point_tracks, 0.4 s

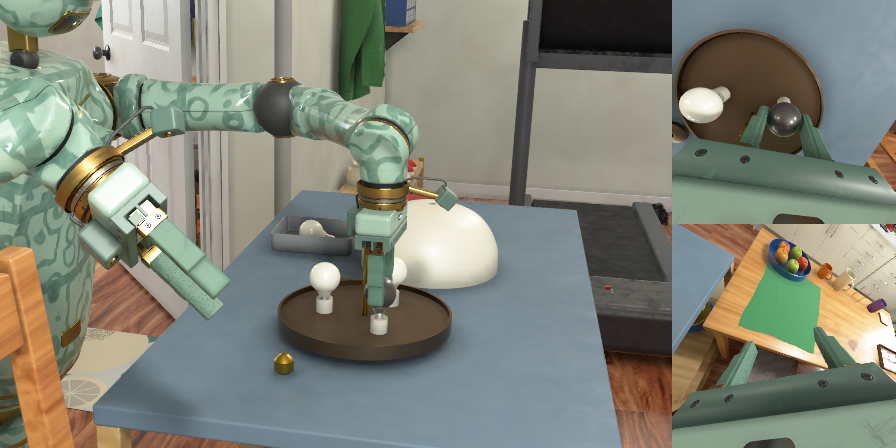R -110 60 773, 73 68 -7, 18 -29 -94, 80. L 61 90 1225, -1 96 28, -27 27 -92, 44. Base. Camera 526, 2 -96 -29
0: (109.5, 197.7, 0.782)
1: (205.4, 304.0, 0.820)
2: (211.1, 278.4, 0.726)
10: (381.6, 204.4, 1.191)
11: (373.9, 297.0, 1.196)
12: (384.5, 281.2, 1.255)
base: (0.000, 0.000, 0.000)

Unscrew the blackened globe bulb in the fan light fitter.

0: (109.7, 197.5, 0.782)
1: (205.6, 303.9, 0.821)
2: (211.3, 278.2, 0.727)
10: (382.0, 205.1, 1.192)
11: (365.6, 298.3, 1.194)
12: (391.8, 281.1, 1.259)
